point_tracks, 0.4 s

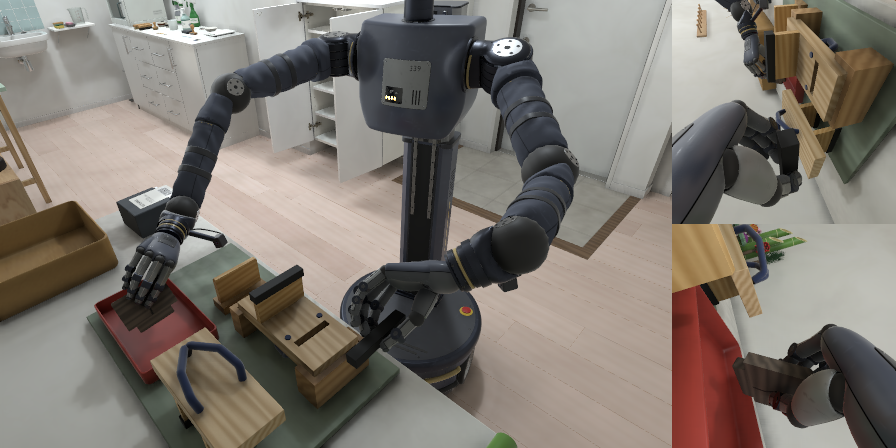R -365 145 833, -37 90 -24, 37 -9 -92, 6, tips 14 36 124, 23 57 125, 5 58 125, -13 59 122, -27 56 109. L 61 156 610, -55 83 -10, 68 37 -63, 16, tips 15 -31 125, 21 -62 125, 4 -62 125, -12 -74 122, -28 -75 109. Base. Camera 661, -5 -83 -55
0: (173.6, 241.6, 0.862)
1: (145.2, 297.8, 0.845)
2: (144.7, 298.7, 0.821)
3: (0.014, 0.036, 0.124)
4: (0.023, 0.057, 0.125)
5: (0.005, 0.058, 0.125)
6: (-0.013, 0.059, 0.122)
7: (-0.027, 0.056, 0.109)
10: (422.9, 262.1, 0.622)
11: (387.7, 340.7, 0.598)
12: (368.7, 327.2, 0.621)
13: (0.015, -0.031, 0.125)
14: (0.021, -0.062, 0.125)
15: (0.004, -0.062, 0.125)
16: (-0.012, -0.074, 0.122)
17: (-0.028, -0.075, 0.109)
base: (0.000, 0.000, 0.000)

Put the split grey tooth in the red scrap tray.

0: (176.5, 250.8, 0.874)
1: (148.9, 306.7, 0.855)
2: (149.2, 307.8, 0.837)
3: (0.016, 0.066, 0.111)
4: (0.021, 0.042, 0.118)
5: (0.004, 0.050, 0.121)
6: (-0.013, 0.054, 0.121)
7: (-0.028, 0.055, 0.109)
10: (423.0, 262.0, 0.622)
11: (383.7, 337.7, 0.603)
12: (372.7, 329.8, 0.616)
13: (0.015, -0.035, 0.124)
14: (0.021, -0.059, 0.125)
15: (0.004, -0.060, 0.125)
16: (-0.012, -0.073, 0.122)
17: (-0.027, -0.075, 0.109)
